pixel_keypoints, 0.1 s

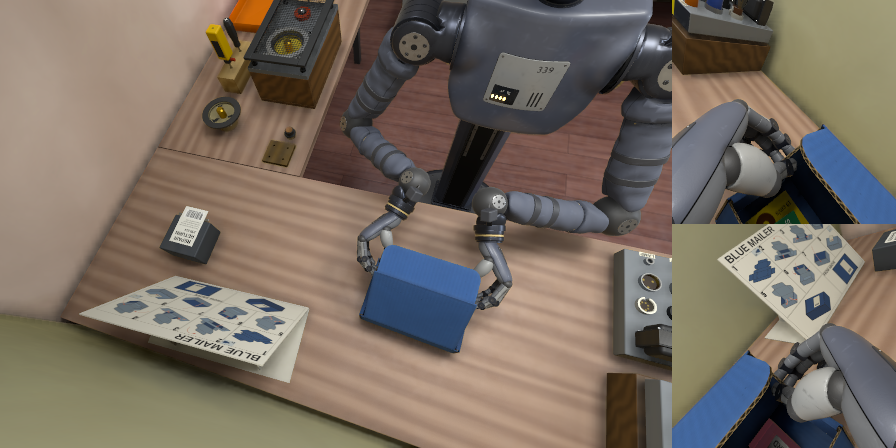R 99 108 797, 10 99 6, -99 9 7, 0, tips 15 43 122, 20 57 124, 4 56 125, -12 51 121, -28 55 109. L 303 171 749, -57 79 23, -71 -61 35, 0, tips 16 -43 122, 21 -57 125, 4 -56 125, -12 -52 119, -28 -54 109. Base. Camera 929, -11 -39 -91

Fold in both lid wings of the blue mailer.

R535494510545567510536569510t503532481i500476488m500493496r500497499l500500500 L669553511629609511637618512t502467479i498526486m501508496r500500501l500500500 B500500500
